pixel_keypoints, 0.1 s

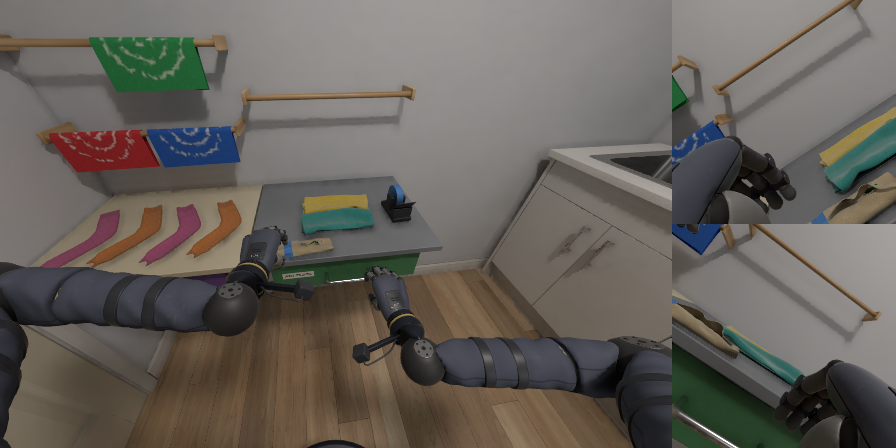R 91 168 592, -16 17 97, -11 -98 15, 30, tips 15 24 125, 21 69 125, 4 69 125, -12 70 122, -28 72 109. L -129 63 537, 6 22 97, 6 97 -22, 24, tips 15 -27 125, 21 -66 125, 4 -66 125, -12 -66 122, -27 -68 109. Base. Head 0 39. Camera 1301, 0 -78 -63

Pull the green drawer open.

R550609525534616519531583521t500500500i500500500m500500500r500499500l500500500 L429538529t500501500i500500500m500500500l500500500 B500500500
